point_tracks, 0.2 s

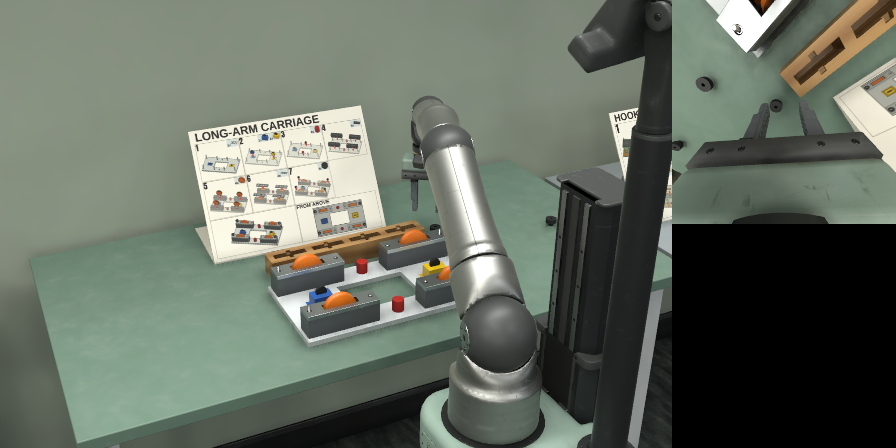R 209 -42 2032, 3 90 44, -97 -8 21, 42. Base. Camera 959, -3 -89 -45
0: (426.8, 156.2, 1.978)
1: (439.2, 205.7, 2.025)
2: (412.3, 203.7, 2.038)
base: (0.000, 0.000, 0.000)

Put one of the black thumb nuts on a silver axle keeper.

0: (434.9, 162.6, 2.003)
1: (446.9, 210.7, 2.053)
2: (420.0, 209.7, 2.061)
